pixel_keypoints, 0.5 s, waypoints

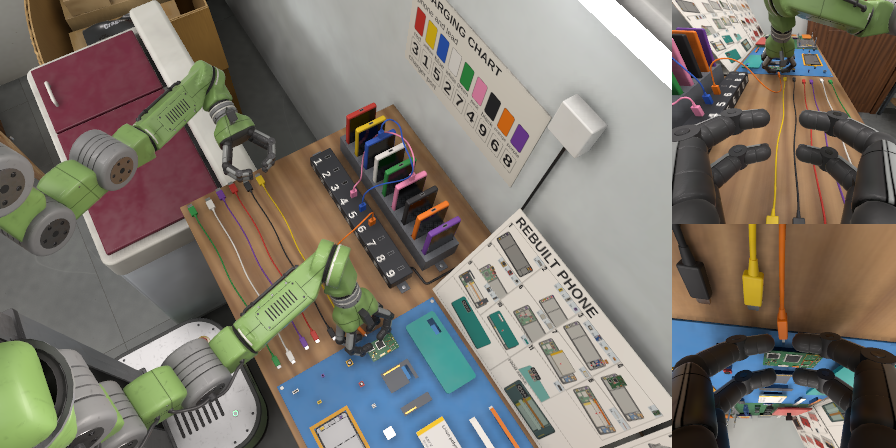R 75 249 1153, 34 70 63, 75 -61 27, 14, tips 18 -15 130, 18 15 131, -18 15 130, -18 -15 131. L -172 -112 1203, 51 85 -10, -85 48 -21, 24, tips 18 20 131, 18 -20 131, -18 -20 131, -18 20 131. Base. Camera 1172, -2 -42 -91

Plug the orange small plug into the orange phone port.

R520616510530675508544657510t500500501i500500500m500500501r500500500 L397358500416430501431419500i500500500m500500500r500499500 B500500500
